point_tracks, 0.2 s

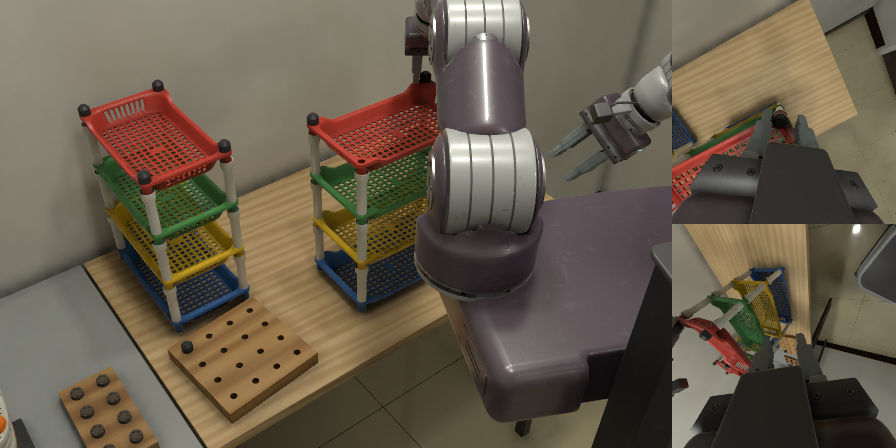R 371 -99 1187, -53 48 70, 48 85 -21, 35. L 171 -278 1369, 4 50 87, 100 1 -5, 34. Base. Camera 1037, -2 -77 -64
0: (626.7, 117.9, 1.103)
1: (556.9, 147.0, 1.193)
2: (575.6, 175.3, 1.181)
10: (432.6, 25.5, 1.265)
11: (442.3, 72.9, 1.368)
12: (412.9, 72.7, 1.371)
base: (0.000, 0.000, 0.000)

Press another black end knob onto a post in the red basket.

0: (627.0, 118.1, 1.101)
1: (557.2, 147.2, 1.191)
2: (575.9, 175.5, 1.180)
10: (432.7, 25.4, 1.263)
11: (442.4, 73.0, 1.366)
12: (413.0, 72.9, 1.368)
